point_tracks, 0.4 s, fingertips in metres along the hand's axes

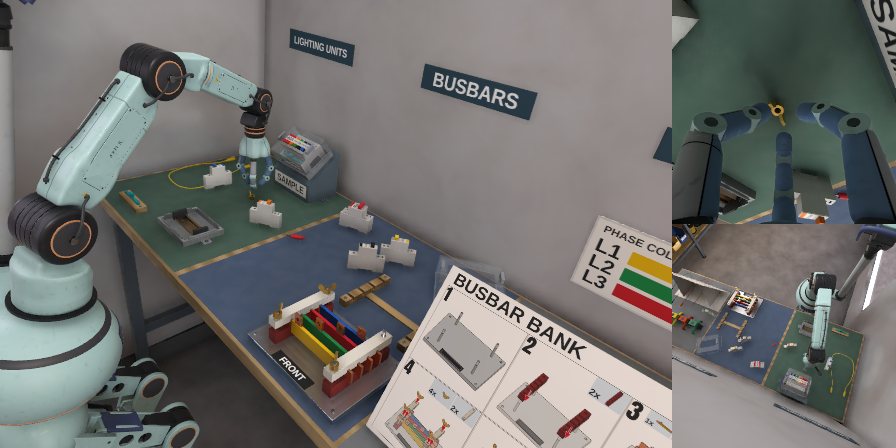R -249 -129 1387, -9 87 49, 89 29 -34, 30, tips 0 -23 147, 20 11 147, -19 11 147. Base. Camera 654, 9 -86 -50
0: (253.9, 143.8, 1.328)
1: (247.0, 179.0, 1.395)
2: (260.4, 183.2, 1.378)
3 thumb: (0.000, -0.023, 0.147)
4 index: (0.020, 0.011, 0.147)
5 middle: (-0.019, 0.011, 0.147)
base: (0.000, 0.000, 0.000)

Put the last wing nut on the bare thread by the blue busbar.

0: (250.9, 155.8, 1.335)
1: (244.2, 189.9, 1.404)
2: (257.5, 194.3, 1.387)
3 thumb: (0.000, -0.022, 0.146)
5 middle: (-0.020, 0.011, 0.147)
